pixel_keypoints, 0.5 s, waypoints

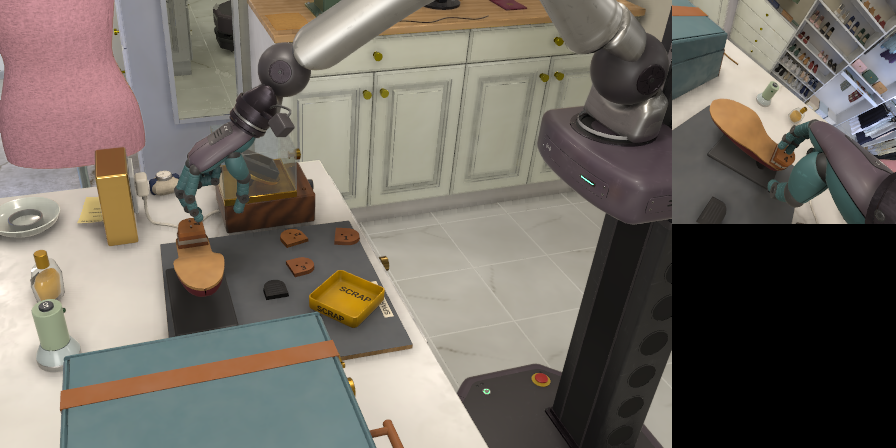R -182 -24 1069, -2 84 55, -96 14 -25, 47, tips 15 15 124, 23 78 126, 6 78 125, -10 40 66, -21 39 60. Camera 734, 2 -84 -54

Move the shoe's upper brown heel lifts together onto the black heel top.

R348382514376481512333490512t500500500i500500500m500500500r500500500l500500500
